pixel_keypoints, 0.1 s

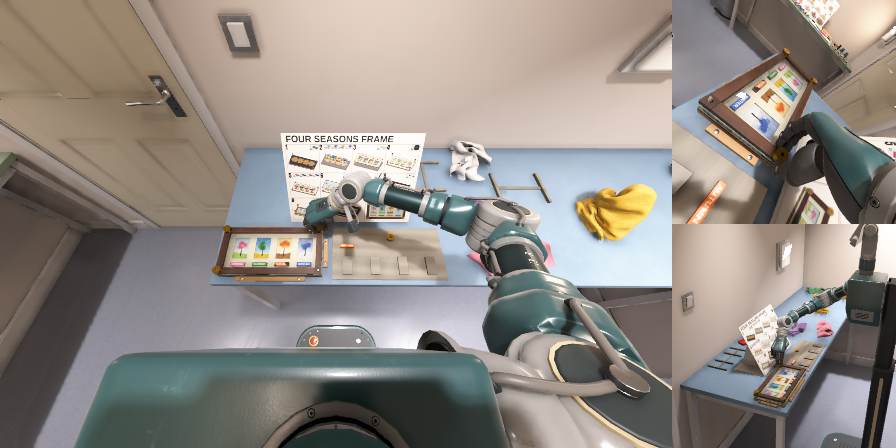R -51 14 740, 0 45 89, -100 9 -4, 20, tips 15 30 124, 24 64 125, 6 65 125, -10 40 66, -22 39 60. Base. Head 0 62. Camera 1495, 0 -47 -88

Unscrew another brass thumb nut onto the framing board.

R482478501488502504481508497t500501500i499498500m501496499r500501499l501500499 B500500500
